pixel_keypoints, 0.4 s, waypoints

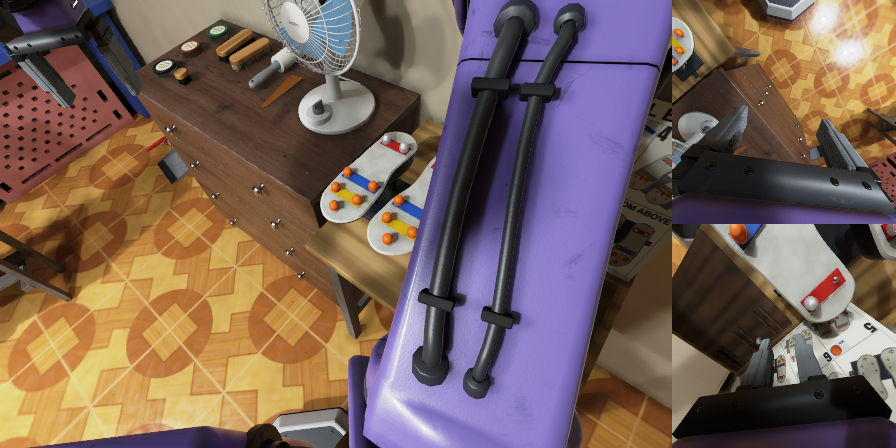R 279 -99 598, 12 54 83, -27 -79 55, 31. L -346 -196 503, 13 55 83, -99 15 5, 94. Base. Camera 681, -13 -55 -83

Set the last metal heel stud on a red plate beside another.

R705374523695455529664443510 L192165500227308500301288500 B500500500
